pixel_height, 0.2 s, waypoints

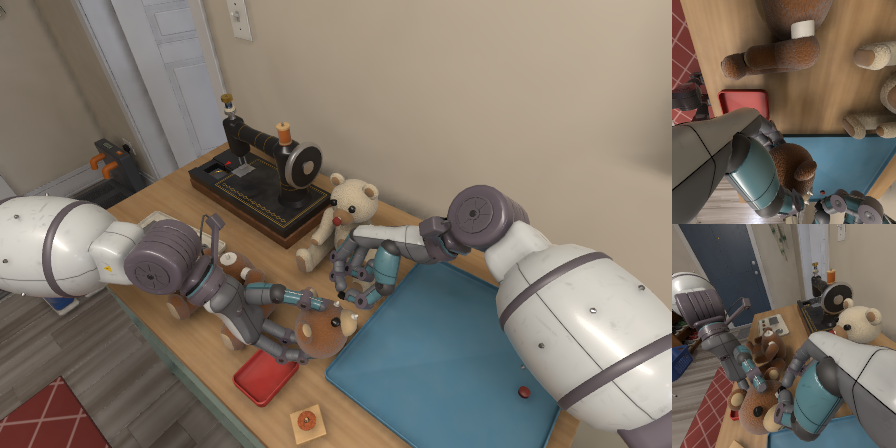R -18 519 382, -56 73 -40, -51 8 86, 0, tips 24 44 133, 27 71 136, 9 56 79. L -73 557 353, 97 19 -12, 20 -97 12, 77, tips 24 -11 153, 31 -109 154, 5 -108 155. Base. Camera 678, -4 69 73, 100 6 0

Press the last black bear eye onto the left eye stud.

R344295158500500500501t500502499i500497499m500499503 L311324120500500500485t503447487i499536495m501519497
